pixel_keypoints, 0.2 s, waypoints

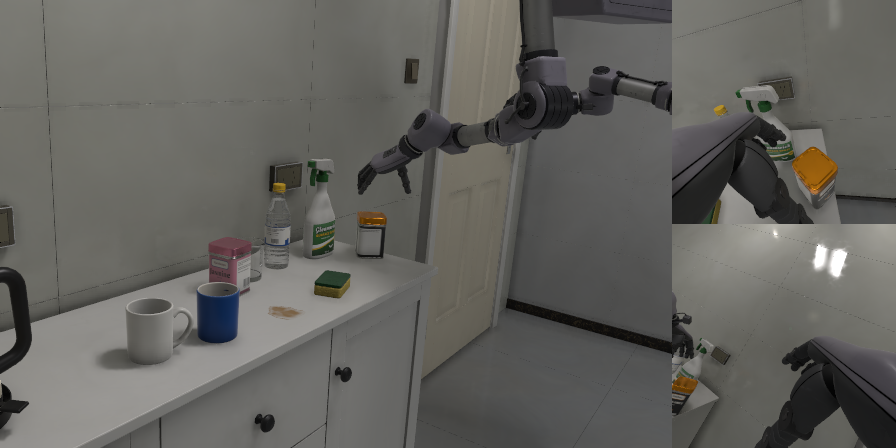R 540 -300 1854, -71 66 24, -66 -74 7, 96, tips 15 -12 123, 26 105 125, 5 106 125, -16 106 122, -40 102 103. L 130 -97 1678, 1 80 60, 98 11 -17, 96, tips 15 12 123, 26 -104 125, 5 -106 125, -16 -107 121, -40 -102 103. Base. Camera 530, 6 -97 -25

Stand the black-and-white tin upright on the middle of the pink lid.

R716301500697367500670323500t500500500i500500500m500500500r500500500l500500501 L548395518565454522525449514t500500500i500498500m500500500r500500500l500500500 B500500500
